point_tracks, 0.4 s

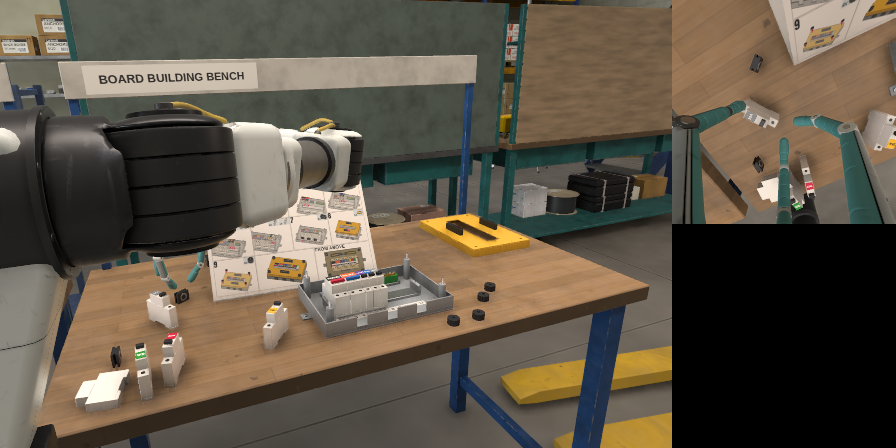R -331 115 945, 4 95 31, 79 16 -59, 65, tips 0 -72 200, 19 11 200, -19 11 199. Base. Camera 497, -3 -95 -30
0: (168.6, 223.7, 0.908)
1: (165.8, 273.5, 0.970)
2: (189.6, 282.9, 0.920)
3: (0.000, -0.072, 0.200)
4: (0.019, 0.011, 0.200)
5: (-0.019, 0.011, 0.199)
base: (0.000, 0.000, 0.000)

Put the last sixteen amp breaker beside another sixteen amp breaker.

0: (153.9, 226.4, 0.905)
1: (151.0, 276.3, 0.966)
2: (175.2, 285.5, 0.918)
4: (0.019, 0.012, 0.199)
5: (-0.019, 0.011, 0.200)
